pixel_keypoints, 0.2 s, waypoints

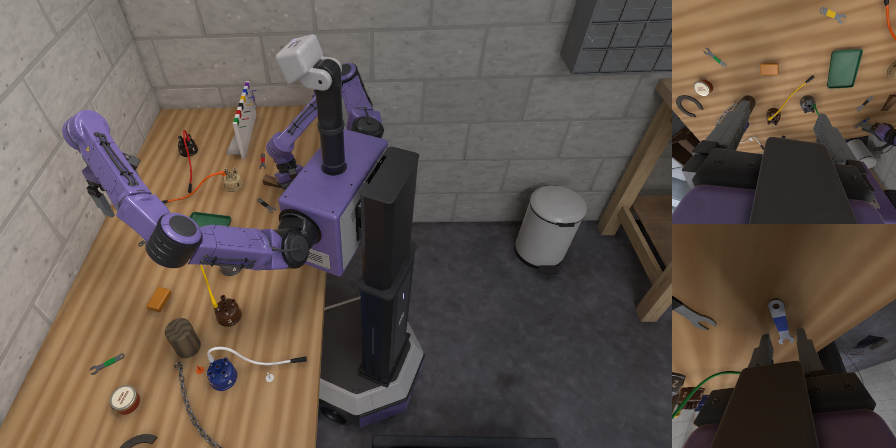R -129 -79 1658, 28 87 41, 85 -42 32, 36. L -542 -66 1195, 6 68 74, 44 -68 59, 94. Base. Camera 1186, -6 -67 -74

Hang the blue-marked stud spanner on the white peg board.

R453422504456473504469463504 L268406500 B500500500
